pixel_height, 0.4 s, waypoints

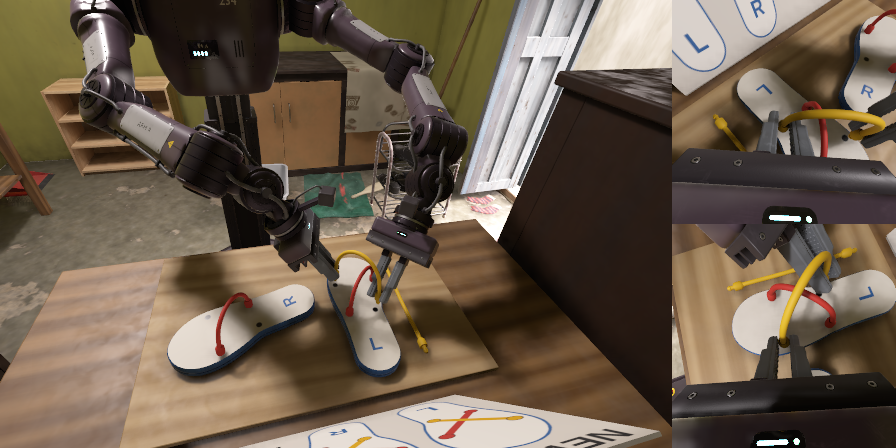R 6 441 433, 57 82 0, 0 0 -100, 13. L 89 439 378, -40 71 -59, -83 0 56, 13. Camera 511, 2 61 79, 100 -3 0

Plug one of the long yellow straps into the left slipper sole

R331272063500500500487 L376297063502500502487
